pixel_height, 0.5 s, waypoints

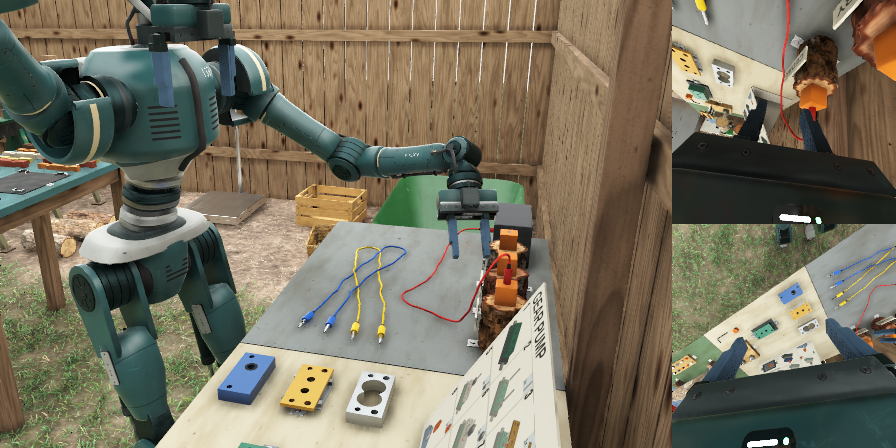R -200 125 895, 0 100 0, 56 0 83, 110. L 251 449 1061, -1 74 -68, 100 -1 -2, 47. Base. Camera 626, 0 35 94, 100 1 0

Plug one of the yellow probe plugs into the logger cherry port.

R198091501 L454257161527568491500 B500500500
